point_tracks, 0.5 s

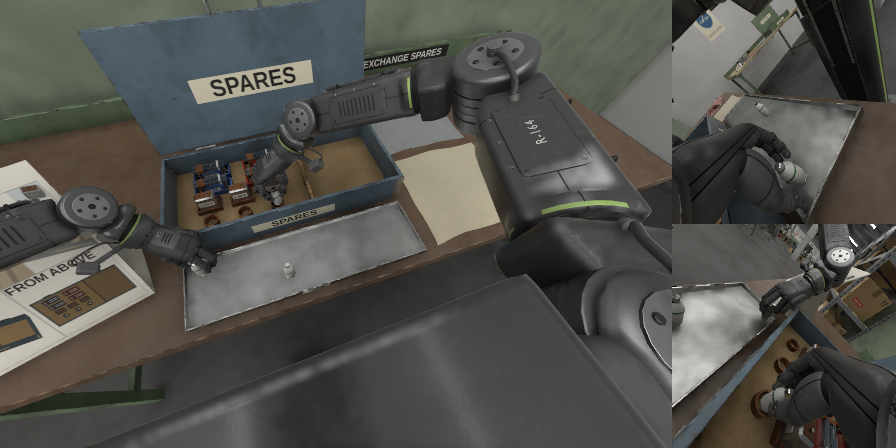R -144 -70 599, -1 51 86, -94 28 -18, 10, tips 13 26 105, 20 49 105, 5 50 106, -9 36 47, -18 35 43. L -298 89 539, 0 53 85, -100 -5 3, 39, tips 12 -14 104, 20 -65 105, 5 -66 105, -8 -34 55, -18 -33 50. Base. Head -20 58. Camera 540, 0 -53 -85
0: (262.3, 155.9, 0.495)
1: (280.4, 191.6, 0.601)
2: (267.7, 194.9, 0.596)
3: (0.013, 0.026, 0.105)
4: (0.020, 0.049, 0.105)
5: (0.005, 0.050, 0.106)
6: (-0.009, 0.036, 0.047)
7: (-0.018, 0.035, 0.043)
10: (162.9, 238.1, 0.437)
11: (181.6, 264.1, 0.540)
12: (208.8, 265.7, 0.538)
13: (0.012, -0.014, 0.104)
14: (0.020, -0.065, 0.105)
15: (0.005, -0.066, 0.105)
16: (-0.008, -0.034, 0.055)
17: (-0.018, -0.033, 0.050)
base: (0.000, 0.000, 0.000)
head: (-0.346, 1.013)

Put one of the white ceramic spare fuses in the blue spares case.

0: (263.5, 160.2, 0.505)
1: (279.0, 195.2, 0.610)
2: (270.8, 197.4, 0.606)
3: (0.013, 0.039, 0.101)
4: (0.019, 0.045, 0.104)
5: (0.005, 0.041, 0.102)
6: (-0.009, 0.036, 0.046)
13: (0.013, -0.014, 0.104)
16: (-0.009, -0.034, 0.055)
